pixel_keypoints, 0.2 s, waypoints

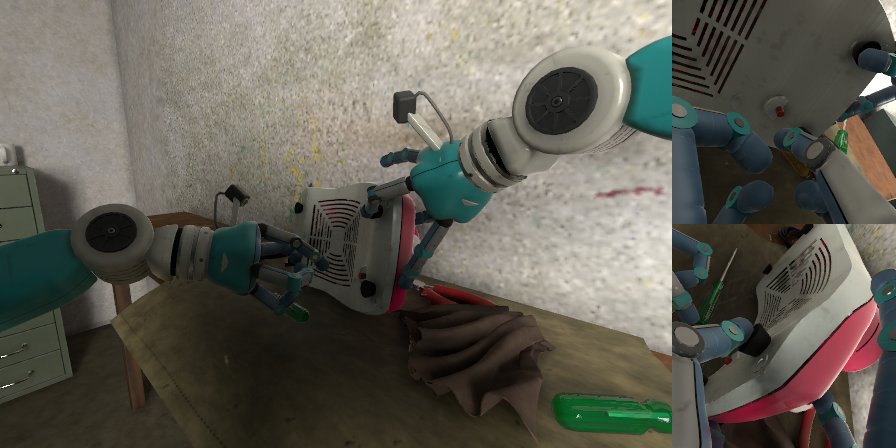R 72 -12 405, -47 33 82, 88 11 46, 57, tips 0 -36 123, 75 0 122, 0 34 123, -84 0 118. L -21 51 404, 94 13 30, 20 -96 -19, 6, tips 0 0 123, 19 0 91, 0 -19 91, -19 0 91. Head 44 12. Camera 234, 0 -98 -21

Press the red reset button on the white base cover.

R636416500536479508577489492t500509498i500500500m500487496r500500499 L390549505493547501488581504t500501500i500500500m500500500r500500500 E500500
